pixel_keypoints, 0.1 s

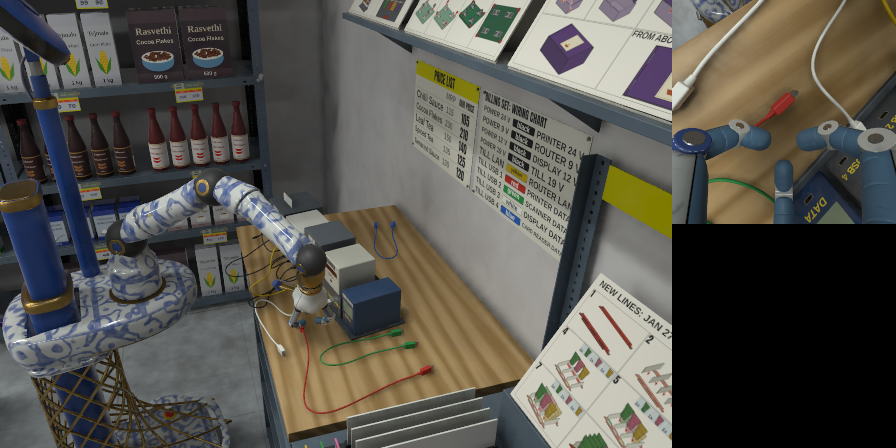R -71 257 1432, -5 68 73, 74 -47 49, 27, tips 0 -22 133, 18 11 132, -19 11 133. Base. Camera 1790, -2 -89 -46

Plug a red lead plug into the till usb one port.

R473602500466648500479633500t500500500i500500500m499500500 B500500500
